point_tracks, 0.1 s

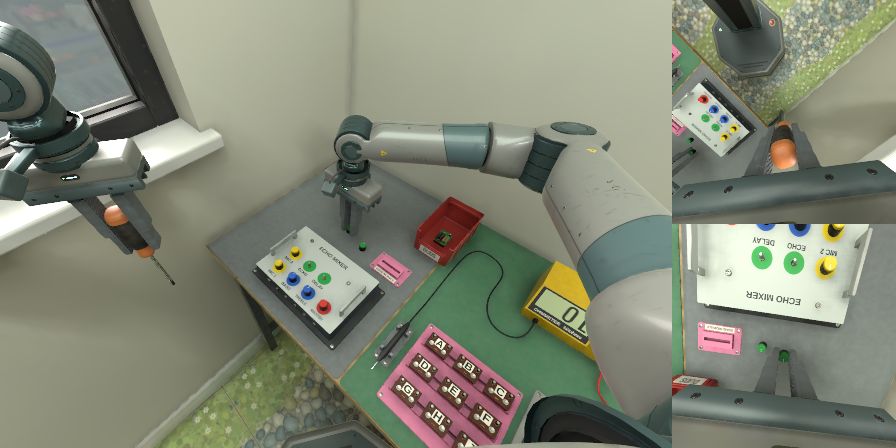R 35 10 760, 0 66 75, -73 -52 45, 18. L -308 28 470, 0 65 76, -97 18 -15, 29. Base. Head -12 49. Camera 629, 0 -66 -76
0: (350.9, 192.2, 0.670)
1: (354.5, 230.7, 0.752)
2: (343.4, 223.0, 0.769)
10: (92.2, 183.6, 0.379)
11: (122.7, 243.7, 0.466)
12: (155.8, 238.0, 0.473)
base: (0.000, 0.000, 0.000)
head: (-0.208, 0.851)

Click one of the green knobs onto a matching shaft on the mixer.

0: (344.6, 184.4, 0.627)
1: (346.4, 224.2, 0.713)
2: (340.3, 220.0, 0.722)
10: (91.8, 183.6, 0.378)
11: (132.3, 242.0, 0.468)
12: (146.0, 239.6, 0.471)
head: (-0.206, 0.851)
